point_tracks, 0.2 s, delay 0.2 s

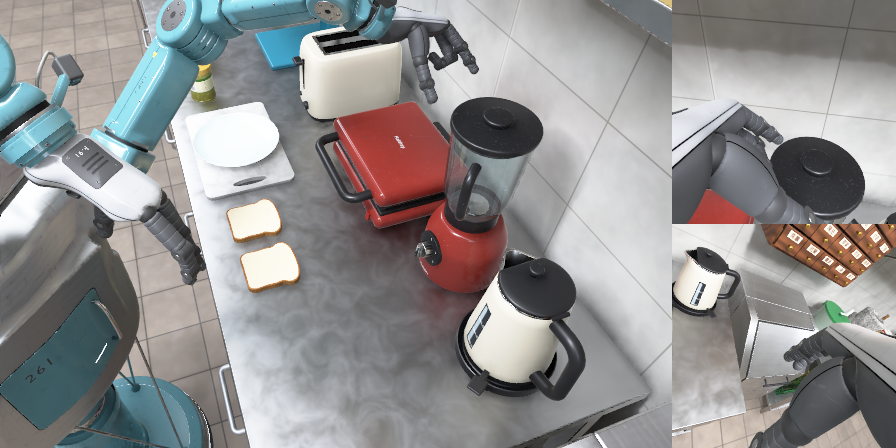R -199 24 545, 0 66 75, 91 32 -28, 96, tips 15 -12 123, 21 106 124, 4 106 125. L 179 -222 795, 51 83 21, -71 55 -45, 62, tips 15 6 124, 15 -99 126, 6 -44 74. Camera 882, 0 -67 -75
0: (110.5, 160.0, 0.456)
1: (103.9, 228.1, 0.562)
2: (192.3, 264.8, 0.529)
3: (0.015, -0.012, 0.123)
4: (0.021, 0.106, 0.124)
5: (0.004, 0.106, 0.125)
10: (413.6, 7.2, 0.771)
11: (434.7, 90.4, 0.777)
12: (467.0, 67.9, 0.814)
13: (0.015, 0.006, 0.124)
14: (0.015, -0.099, 0.126)
15: (0.006, -0.044, 0.074)

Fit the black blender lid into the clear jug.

0: (110.4, 160.1, 0.456)
1: (104.0, 228.3, 0.562)
2: (192.4, 264.8, 0.529)
10: (381.9, 2.7, 0.774)
11: (402.8, 85.7, 0.780)
12: (436.2, 63.8, 0.817)
13: (0.015, 0.005, 0.124)
